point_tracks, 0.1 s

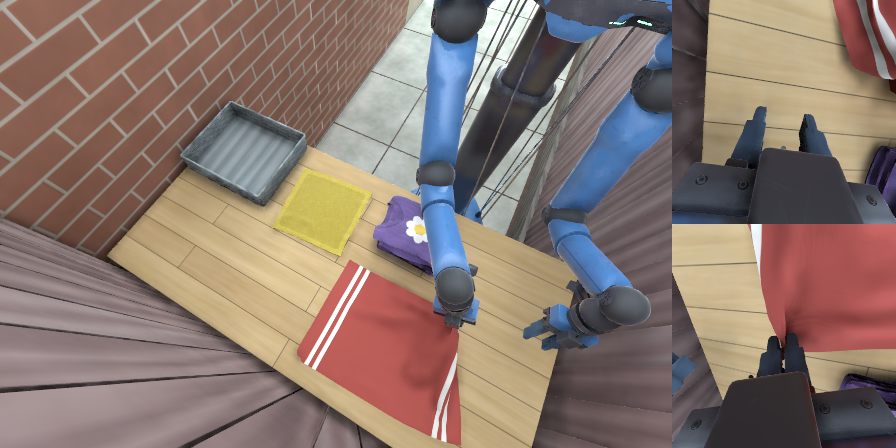R 314 248 812, 32 54 77, -86 -16 48, 8. L 504 286 781, -24 57 78, -85 -51 11, 40. Base. Camera 977, -3 -41 -91
0: (454.7, 302.4, 0.719)
1: (461.6, 320.1, 0.805)
2: (450.3, 316.8, 0.819)
10: (577.4, 321.6, 0.688)
11: (525.6, 330.8, 0.785)
12: (547.6, 344.0, 0.778)
base: (0.000, 0.000, 0.000)

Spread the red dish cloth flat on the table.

0: (453.8, 298.0, 0.729)
1: (465.5, 317.2, 0.808)
2: (454.6, 314.0, 0.824)
10: (577.4, 321.7, 0.688)
11: (525.6, 330.8, 0.785)
12: (547.6, 344.0, 0.778)
